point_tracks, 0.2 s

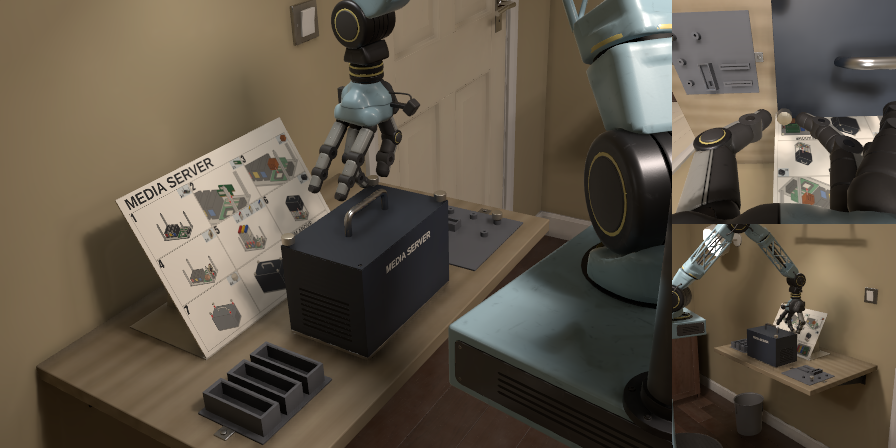R 67 -96 1461, 8 89 46, -65 39 -65, 32, tips 0 -29 176, 30 125 157, 0 27 178, -30 124 157. Base. Camera 796, -8 -88 -46
0: (367.8, 108.2, 1.406)
1: (380.4, 165.6, 1.478)
2: (362.7, 175.6, 1.444)
3: (0.000, -0.029, 0.176)
4: (0.030, 0.125, 0.157)
5: (0.000, 0.027, 0.178)
6: (-0.030, 0.124, 0.157)
base: (0.000, 0.000, 0.000)

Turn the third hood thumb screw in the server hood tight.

0: (367.2, 107.8, 1.406)
1: (377.1, 164.7, 1.481)
2: (365.0, 175.8, 1.441)
4: (0.030, 0.124, 0.157)
